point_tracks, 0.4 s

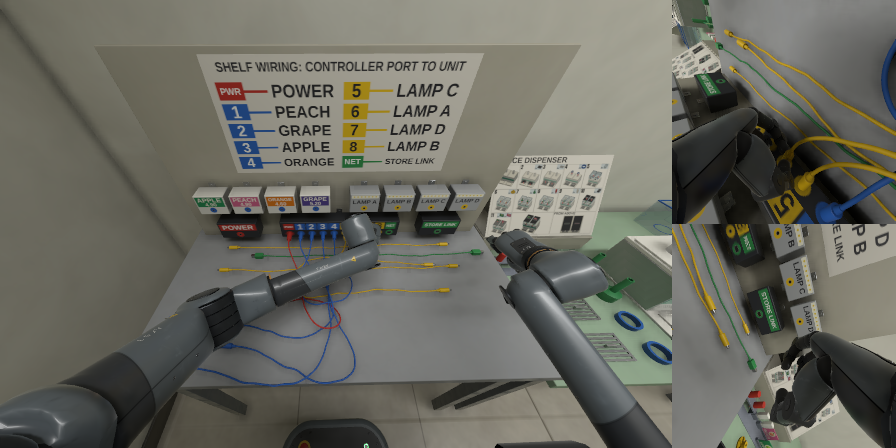R 453 88 590, 52 38 76, -24 -79 56, 16, tips 17 24 107, 26 68 109, 6 44 75, -13 41 67. L 73 37 768, -37 -7 93, -91 -19 -38, 1, tips 17 -32 109, 25 -54 108, 6 -45 63, -14 -43 57. Base. Camera 617, 0 -72 -70
0: (510.4, 241.7, 0.498)
1: (511.5, 262.3, 0.580)
2: (502.4, 250.4, 0.600)
3: (0.017, 0.024, 0.107)
4: (0.026, 0.068, 0.109)
5: (0.006, 0.044, 0.075)
6: (-0.013, 0.041, 0.067)
10: (375.1, 238.4, 0.656)
11: (353.6, 233.1, 0.764)
12: (359.0, 234.2, 0.772)
13: (0.017, -0.032, 0.109)
14: (0.025, -0.054, 0.108)
15: (0.006, -0.045, 0.063)
16: (-0.014, -0.043, 0.057)
base: (0.000, 0.000, 0.000)

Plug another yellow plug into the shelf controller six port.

0: (509.8, 241.3, 0.500)
1: (511.0, 262.0, 0.581)
2: (501.9, 250.2, 0.601)
3: (0.017, 0.023, 0.108)
10: (374.4, 237.5, 0.660)
11: (353.2, 232.4, 0.767)
12: (358.2, 233.3, 0.775)
13: (0.021, -0.054, 0.095)
14: (0.024, -0.037, 0.095)
